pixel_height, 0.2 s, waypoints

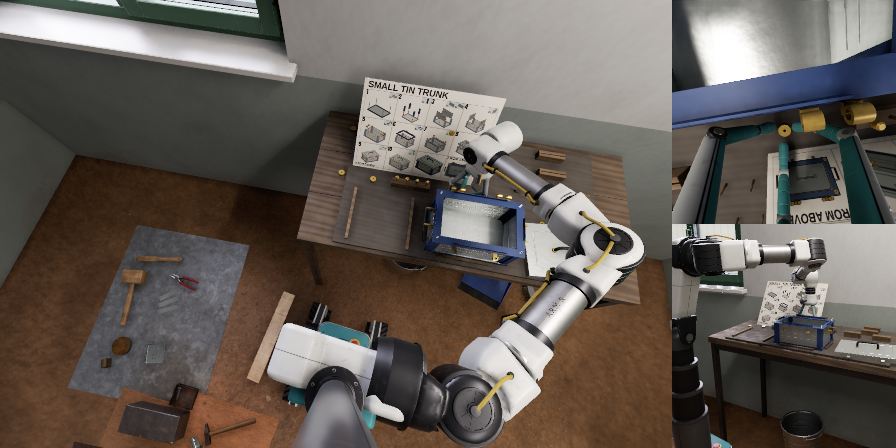R 423 1012 511, 0 100 0, -63 0 77, 29, tips 0 -21 200, 18 10 199, -18 10 200. Base. Camera 1052, 0 93 36, 100 1 0

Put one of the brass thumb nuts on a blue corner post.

R459192025500500500501t500501500i500500500m500500500 B500500500
